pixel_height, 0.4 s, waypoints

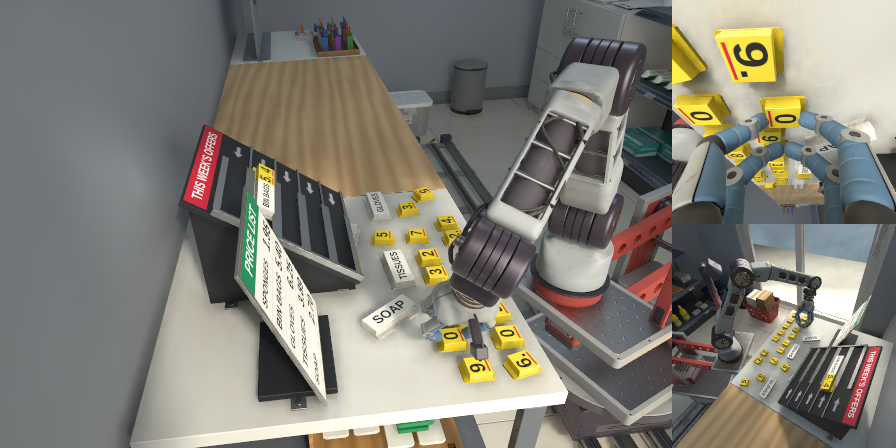R 163 593 597, -4 88 47, -100 0 -9, 31, tips 18 -23 147, 18 23 146, -18 7 141, -18 -8 141. Base. Camera 629, -2 55 84, 100 4 0

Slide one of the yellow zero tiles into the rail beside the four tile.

R429286083500500500485t500513496i500482494m500500499r500502499 B500500500
